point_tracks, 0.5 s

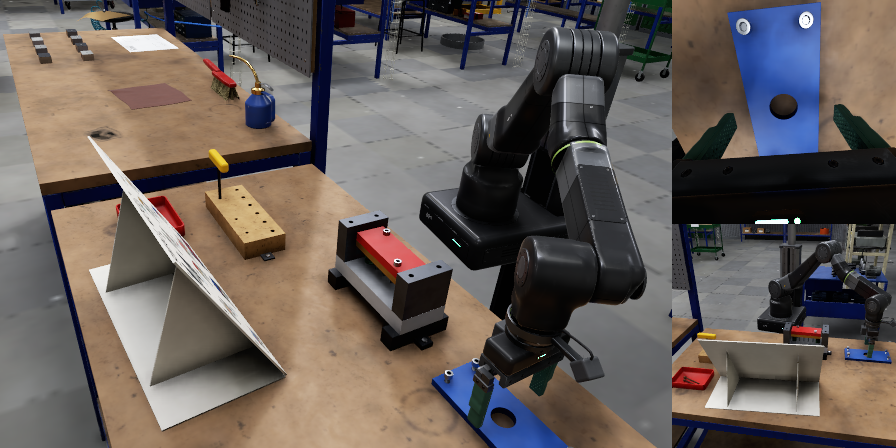R 240 246 747, -6 86 51, -86 21 -46, 110. Base. Camera 624, 6 -86 -51
0: (528.7, 335.0, 0.685)
1: (539.5, 383.0, 0.776)
2: (472.6, 416.9, 0.717)
base: (0.000, 0.000, 0.000)

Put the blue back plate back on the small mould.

0: (522.8, 353.7, 0.702)
1: (534.0, 398.6, 0.793)
2: (468.2, 432.9, 0.734)
